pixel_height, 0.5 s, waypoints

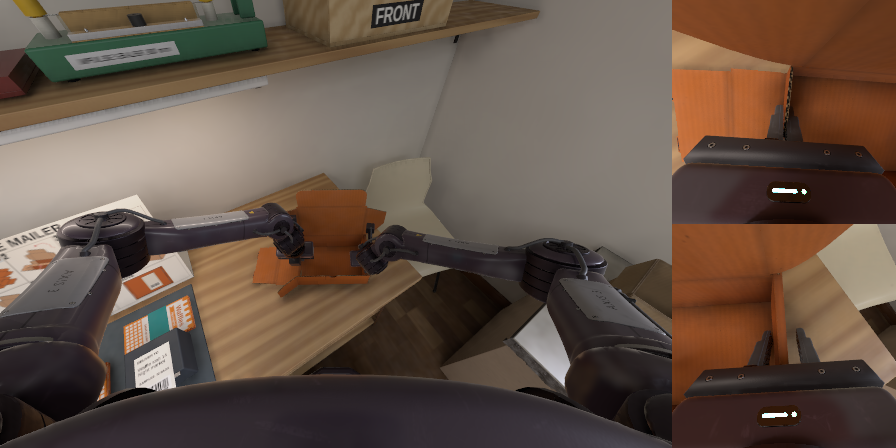R 104 684 396, 5 86 51, 100 -7 2, 34. L -126 690 398, 0 96 28, 100 0 0, 2. Base. Head 0 52. Camera 708, 0 78 62, 100 0 0

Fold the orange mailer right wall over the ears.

R364256021505501508473 L299259006499499501498 B500500500
